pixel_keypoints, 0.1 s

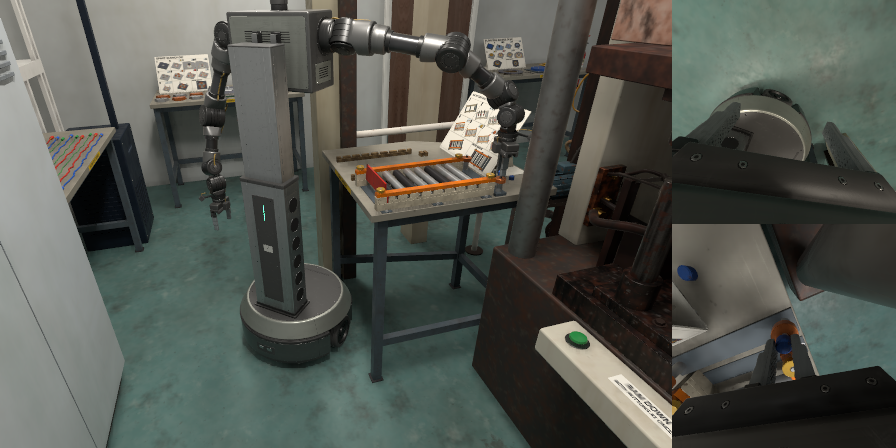R 616 -196 1574, 2 88 48, 9 47 -88, 20. L -562 -9 2099, 2 88 48, 28 -46 84, 110. Base. Camera 1549, -2 -88 -48

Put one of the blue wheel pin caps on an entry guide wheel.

R668376502661420499664424505 L383463500 B500500500
